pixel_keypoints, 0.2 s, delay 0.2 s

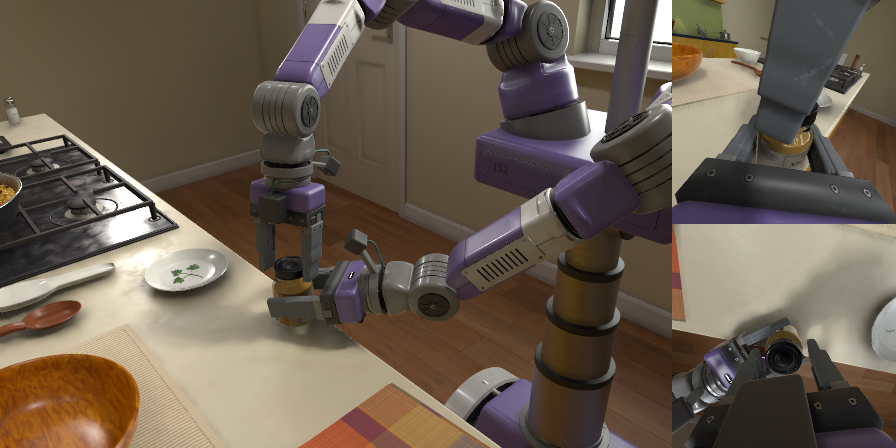R -68 60 832, -2 94 34, -87 -18 46, 64. L -74 103 859, -94 8 33, 27 -44 86, 63. Camera 508, -5 -90 -44

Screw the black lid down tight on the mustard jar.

R445446485482560522424561482 L526597500458583495441623505
